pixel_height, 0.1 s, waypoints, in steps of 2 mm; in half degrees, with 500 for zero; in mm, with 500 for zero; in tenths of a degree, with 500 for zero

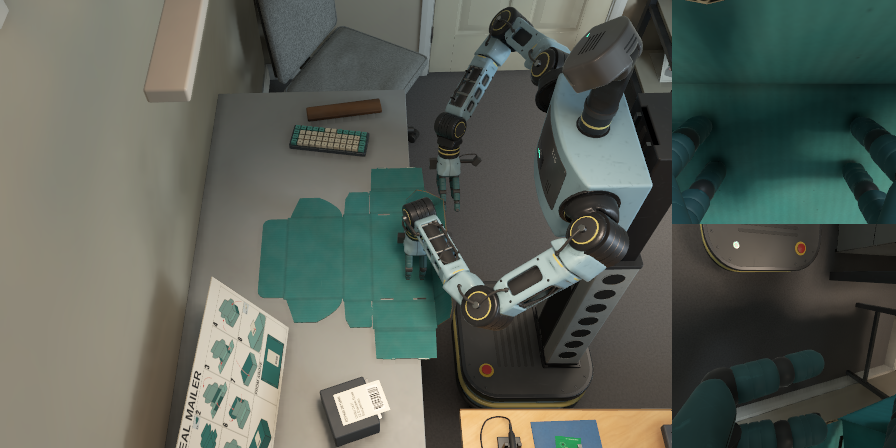R 247 1606 1148, 0 91 -41, 0 -41 -91, 60, tips 19 16 115, 19 92 115, -19 85 121, -19 17 102. L 138 1593 931, -1 100 0, -2 0 -100, 93, tips 19 53 131, 19 -57 131, -19 -51 131, -19 52 131. Base. Camera 2409, -4 83 55, 100 5 0

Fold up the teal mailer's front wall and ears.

R436187417520500500501t500500500i500500500m500505495r500500500 L413260402500500499496t501499501i500503500m500500500r500498500 B500500500
